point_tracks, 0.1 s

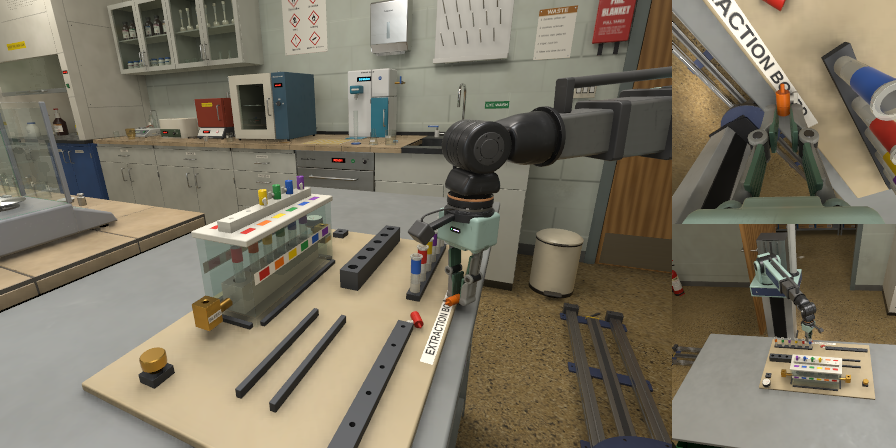R 199 107 575, 3 95 32, -53 -26 81, 12. Base. Camera 1193, -3 -95 -32
0: (467.0, 218.8, 0.537)
1: (468.7, 294.8, 0.563)
2: (452.6, 286.6, 0.588)
base: (0.000, 0.000, 0.000)

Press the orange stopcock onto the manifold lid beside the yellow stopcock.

0: (469.3, 199.3, 0.526)
1: (465.8, 275.9, 0.558)
2: (454.9, 270.9, 0.574)
